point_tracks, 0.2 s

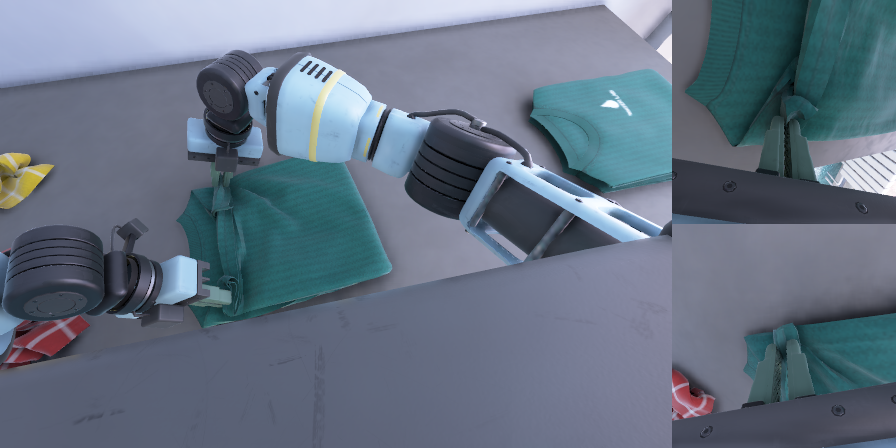R -219 -85 565, -39 49 78, 90 0 44, 8. L -181 116 465, 43 33 84, 88 -36 -31, 3. Base. Head -12 63. Camera 1252, 0 -45 -89
0: (225.9, 131.9, 0.471)
1: (211.6, 177.4, 0.558)
2: (227.5, 178.5, 0.571)
10: (145.2, 285.4, 0.364)
11: (225.0, 295.2, 0.461)
12: (213.7, 299.4, 0.468)
base: (0.000, 0.000, 0.000)
head: (-0.202, 1.100)

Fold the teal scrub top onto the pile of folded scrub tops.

0: (237.0, 118.7, 0.454)
1: (220.0, 167.6, 0.542)
2: (235.9, 168.9, 0.554)
10: (157.4, 274.8, 0.345)
11: (236.2, 287.8, 0.444)
12: (225.4, 291.8, 0.450)
